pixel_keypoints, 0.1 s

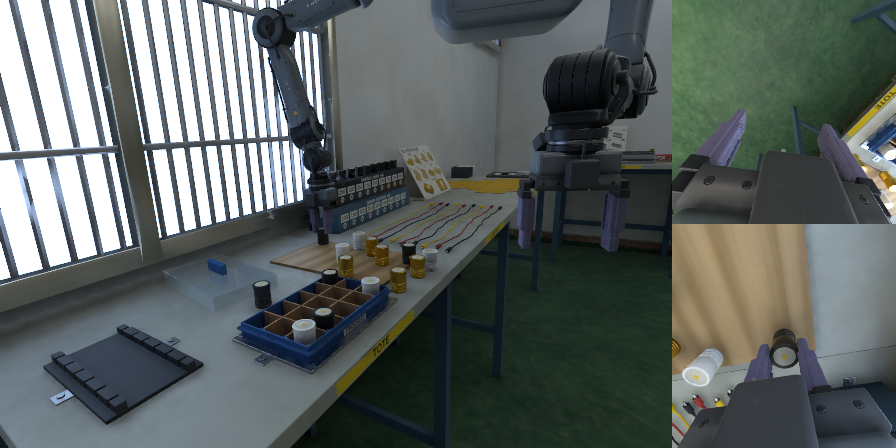R -42 14 1111, 6 97 23, -81 -9 58, 34. L 323 22 516, 6 97 24, -96 -1 27, 94. Base. Camera 332, -6 -97 -24

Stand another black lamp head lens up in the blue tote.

R483433490490493493479491488 L735393500 B500500500
